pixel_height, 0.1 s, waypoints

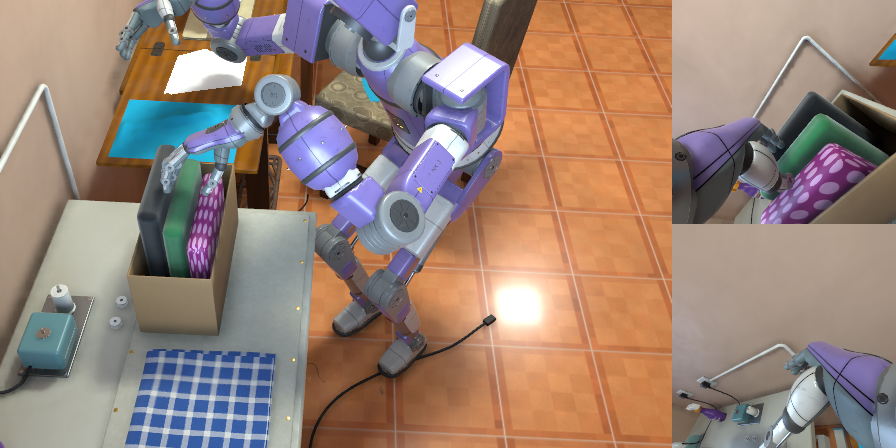R -343 833 1303, 1 35 -94, -97 24 8, 96, tips 15 -12 123, 21 106 124, 4 106 125, -13 107 122. L -204 911 970, -17 91 -37, 99 17 -3, 48, tips 15 -38 124, 21 -100 125, 4 -102 125, -12 -102 122. Camera 1140, 3 72 70, 100 -4 0

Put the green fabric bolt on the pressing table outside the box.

R147043307 L196188226500500500501t500500500i500500500r500500500
